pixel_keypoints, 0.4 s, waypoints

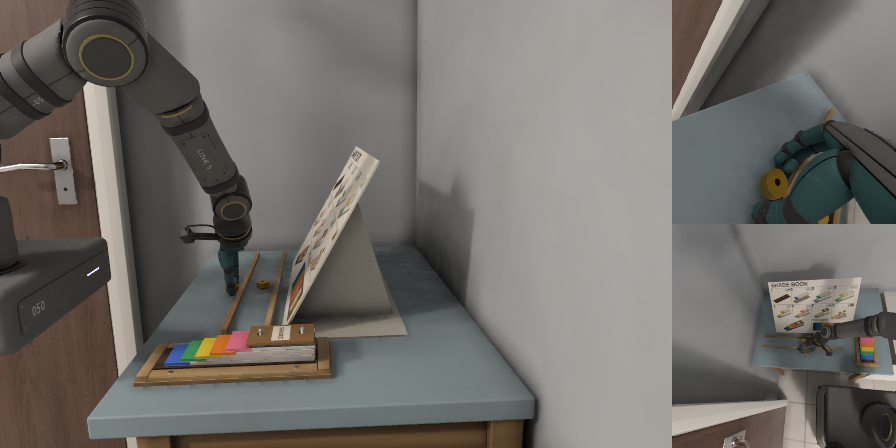R -202 119 968, 2 98 20, -17 -19 97, 40, tips 13 13 105, 20 66 106, 5 65 105. Base. Camera 1101, -3 -98 -20

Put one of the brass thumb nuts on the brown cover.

R391499500395597503396584497t500503500i500497500m500497500 B500499500
